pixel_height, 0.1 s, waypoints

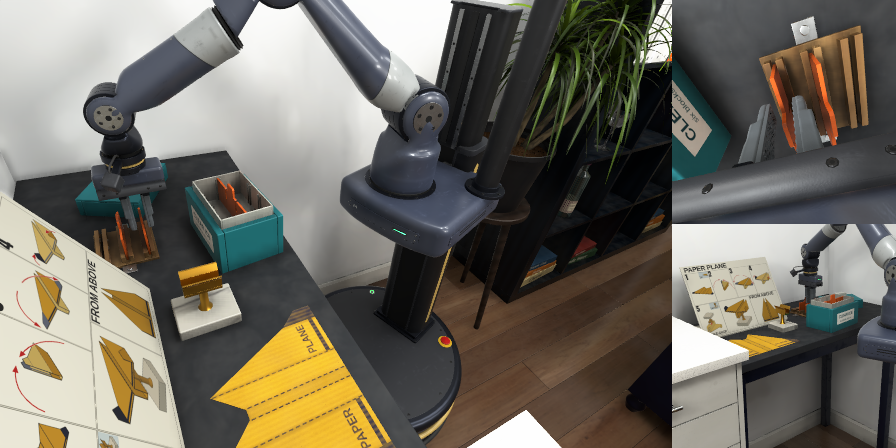R -344 473 618, 0 100 0, -88 0 -47, 19. Base. Camera 541, 5 59 81, 100 -8 0

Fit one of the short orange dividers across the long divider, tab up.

R141224059499500501481 B500500500
